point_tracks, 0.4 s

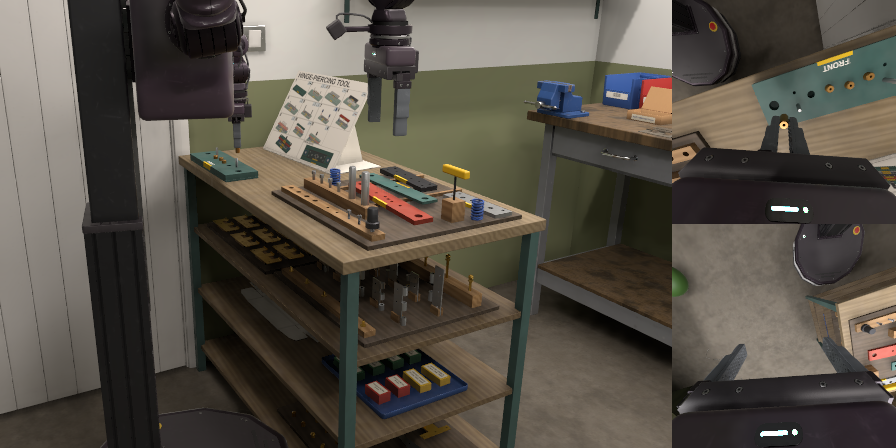R 82 -168 1113, -1 95 33, -28 -32 91, 110. L -292 -240 2025, -1 95 32, -13 -32 94, 13. Base. Camera 1361, 1 -95 -33
0: (388.4, 44.1, 1.074)
1: (400.0, 127.7, 1.054)
2: (372.4, 113.2, 1.172)
10: (234.8, 101.3, 1.986)
11: (236.4, 140.8, 2.040)
12: (236.4, 143.1, 2.010)
base: (0.000, 0.000, 0.000)

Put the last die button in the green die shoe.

0: (388.1, 44.1, 1.074)
1: (399.7, 127.6, 1.055)
2: (372.1, 113.1, 1.172)
10: (226.0, 107.2, 2.037)
11: (226.5, 146.1, 2.084)
12: (229.0, 147.4, 2.068)
